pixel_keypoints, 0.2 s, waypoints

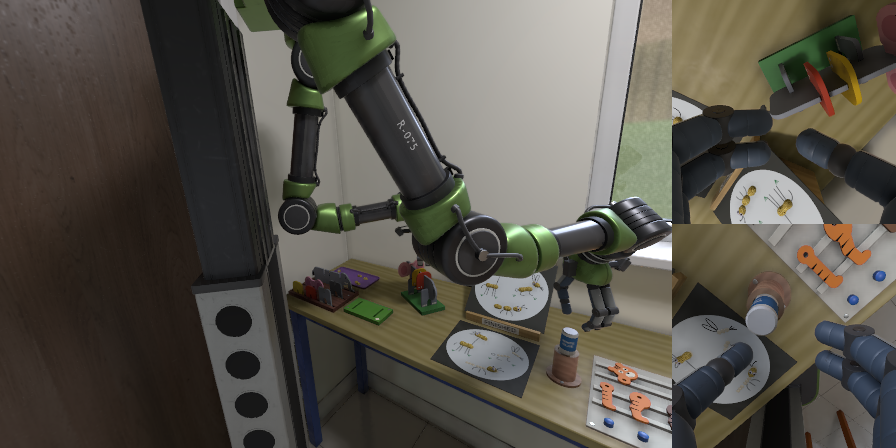R 524 197 657, 9 96 27, 11 26 -96, 43, tips 0 -31 146, 12 30 147, -12 30 147. L 285 123 988, 13 93 35, 24 -38 90, 15, tips 0 16 129, 12 -16 130, -12 -15 130. Base. Camera 1381, -9 -96 -27

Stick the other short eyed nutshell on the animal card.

R748558500727622504755648495t500500500i500500500m500500500 L562494574560537576564546569t500500500i500500500m500500500 B500500500
